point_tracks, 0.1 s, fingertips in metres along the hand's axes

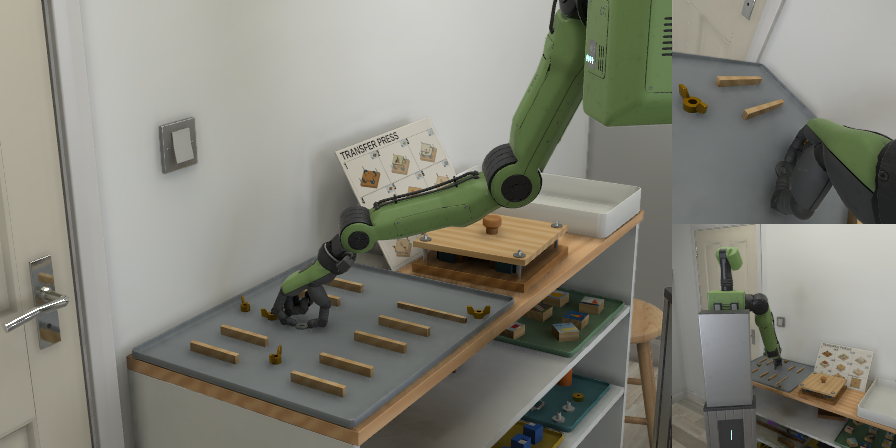R -62 193 1867, 3 95 32, -97 -6 25, 10, tips 17 29 106, 18 64 107, 6 44 67, -10 41 60. Base. Camera 766, -2 -95 -31
0: (299.1, 266.9, 1.829)
1: (309.3, 328.3, 1.863)
2: (293.7, 327.0, 1.871)
3 thumb: (0.017, 0.029, 0.106)
4 index: (0.018, 0.064, 0.107)
5 middle: (0.006, 0.044, 0.067)
6 ring: (-0.010, 0.041, 0.060)
base: (0.000, 0.000, 0.000)

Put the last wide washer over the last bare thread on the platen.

0: (299.5, 266.5, 1.830)
1: (309.2, 327.8, 1.864)
2: (295.3, 326.7, 1.871)
3 thumb: (0.017, 0.030, 0.105)
4 index: (0.018, 0.061, 0.106)
6 ring: (-0.010, 0.042, 0.060)
